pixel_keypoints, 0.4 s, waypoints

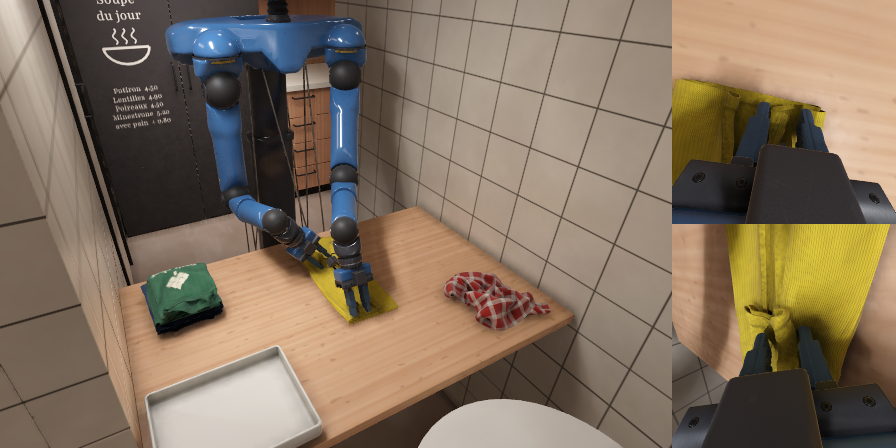R -42 115 1342, 59 54 59, -58 80 -15, 32. L 66 235 1163, 19 97 12, -88 23 -42, 32. Base. Camera 829, 1 -86 -52

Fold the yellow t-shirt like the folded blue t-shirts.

R462497481489524481476546475 L525529502525594502540587501 B500500500
